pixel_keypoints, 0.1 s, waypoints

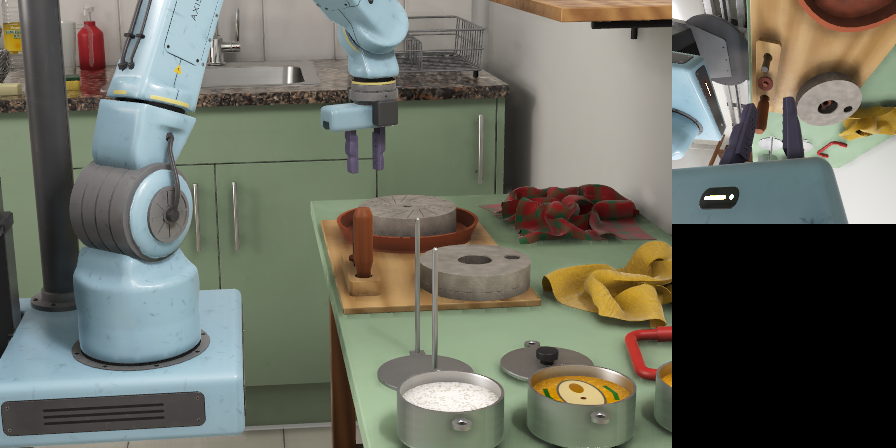R 56 -91 1633, 2 97 26, 89 -14 44, 30. Camera 1285, -2 -97 -26

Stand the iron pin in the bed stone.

R526314503511438506544434500
